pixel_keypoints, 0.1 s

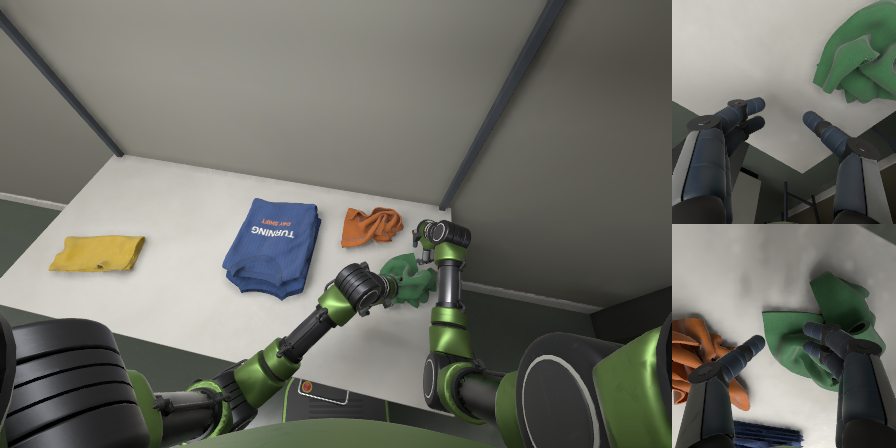R 287 96 949, 0 54 84, 23 82 -53, 42, tips 0 -30 145, 12 29 146, -12 28 146. L 110 227 778, 0 54 84, 92 -33 21, 41, tips 0 30 145, 12 -29 147, -12 -29 147. Base. Head 0 57. Camera 1740, 0 -54 -84

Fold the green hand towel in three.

R585520536573531535580558531t500500500i500500500m500500500 L543597500548611501527625499t500500500i500500500m500500500 B500500500
